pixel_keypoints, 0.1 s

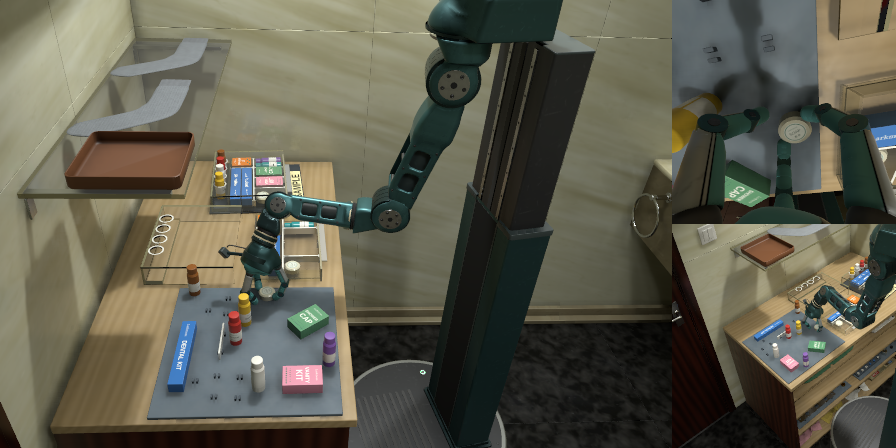R -186 177 1467, -4 82 57, 60 -44 67, 45, tips 0 -29 152, 27 16 152, -28 16 152. Base. Camera 1014, 4 -82 -57

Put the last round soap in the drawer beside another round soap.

R425547500419609504433595496t500502500i494497498m506496498
